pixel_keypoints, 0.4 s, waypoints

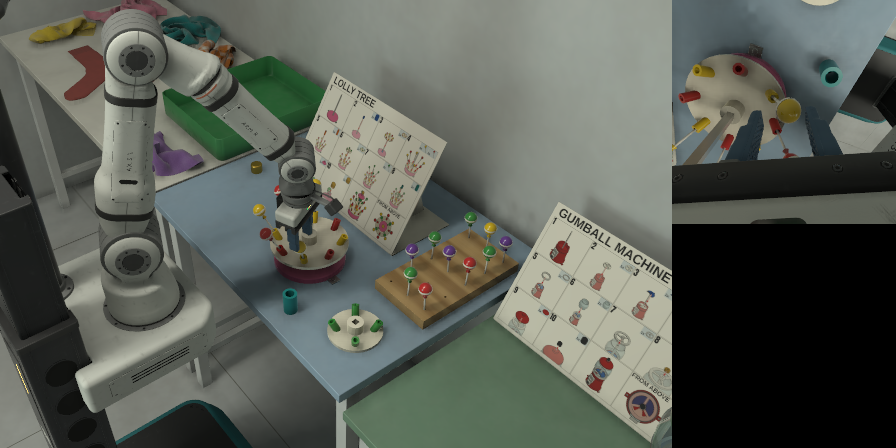R -75 28 1580, 0 67 74, -48 65 -59, 43. Base. Camera 1191, 0 -77 -64

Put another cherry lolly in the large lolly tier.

R539457504540506502532535498 B500500500
